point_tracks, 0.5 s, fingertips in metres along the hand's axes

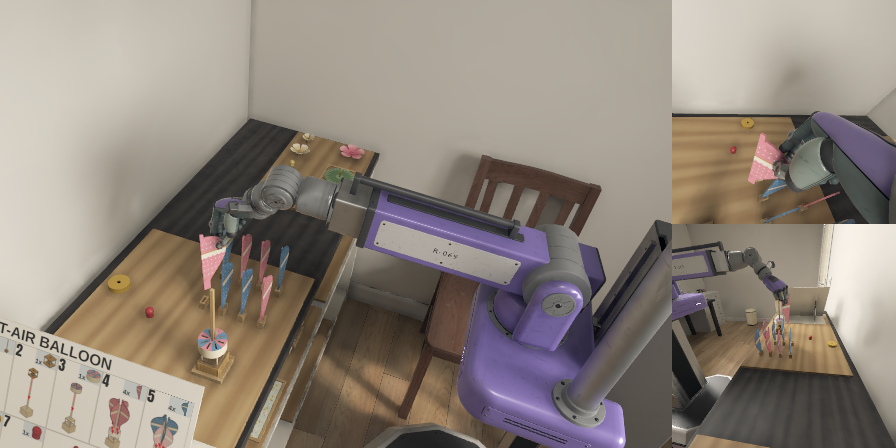R -250 37 1137, -36 83 42, -60 -55 58, 0, tips 15 41 121, 23 55 121, 6 54 123, -8 28 65, -16 31 56. Base. Camera 1026, 13 -77 -63
0: (233.4, 192.2, 1.086)
1: (219.6, 243.3, 1.131)
2: (215.1, 237.9, 1.142)
3 thumb: (0.015, 0.041, 0.121)
4 index: (0.023, 0.055, 0.121)
5 middle: (0.006, 0.054, 0.123)
6 ring: (-0.008, 0.028, 0.065)
7 little: (-0.016, 0.031, 0.056)
base: (0.000, 0.000, 0.000)

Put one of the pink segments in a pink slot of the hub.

0: (255.0, 223.3, 1.002)
1: (234.6, 270.2, 1.060)
2: (234.6, 263.0, 1.076)
3 thumb: (0.016, 0.052, 0.116)
4 index: (0.022, 0.050, 0.119)
5 middle: (0.005, 0.048, 0.120)
6 ring: (-0.008, 0.028, 0.064)
7 little: (-0.016, 0.031, 0.057)
